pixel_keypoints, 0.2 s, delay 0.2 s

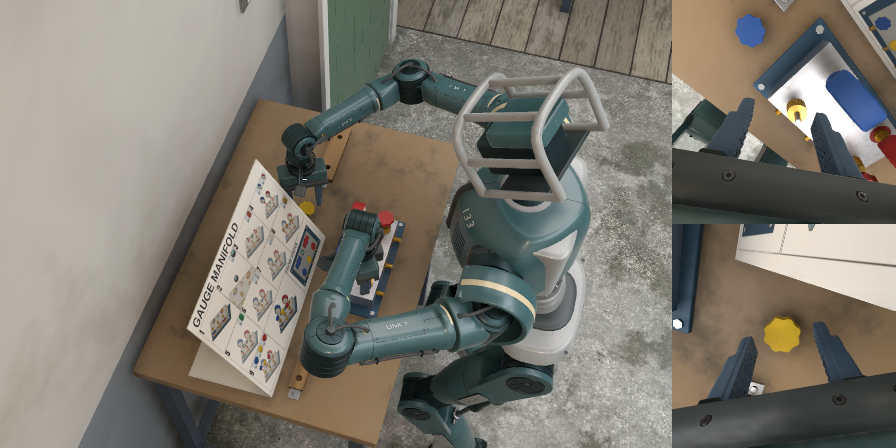R -75 -52 2088, 4 64 77, -97 20 -11, 56. L 52 114 1876, 1 53 85, -27 -82 51, 56. Base. Camera 1784, -1 -53 -85

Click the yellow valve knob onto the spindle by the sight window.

R465415500 L508603481500620482515664482 B500500500
